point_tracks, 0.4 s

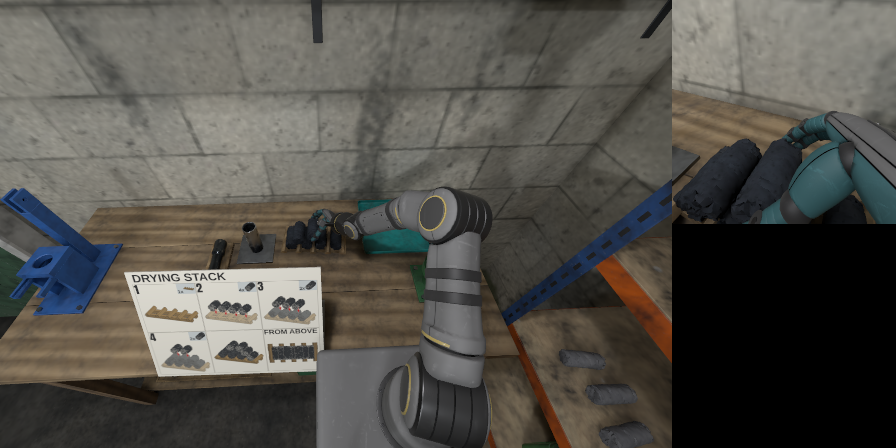R -73 11 873, -65 50 58, -1 -77 64, 80, tips 13 -10 103, 18 82 104, 4 82 105. Base. Head -3 50. Camera 761, 0 -64 -77
0: (336.6, 207.1, 0.804)
1: (312.5, 238.3, 0.841)
2: (313.7, 215.1, 0.905)
3: (0.013, -0.010, 0.103)
4: (0.018, 0.082, 0.104)
5: (0.004, 0.082, 0.105)
base: (0.000, 0.000, 0.000)
head: (-0.051, 0.872)

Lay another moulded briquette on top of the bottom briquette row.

0: (336.8, 210.6, 0.814)
1: (313.1, 239.4, 0.856)
2: (314.1, 219.7, 0.911)
3: (0.011, 0.003, 0.105)
4: (0.018, 0.065, 0.106)
5: (0.004, 0.068, 0.105)
head: (-0.050, 0.871)
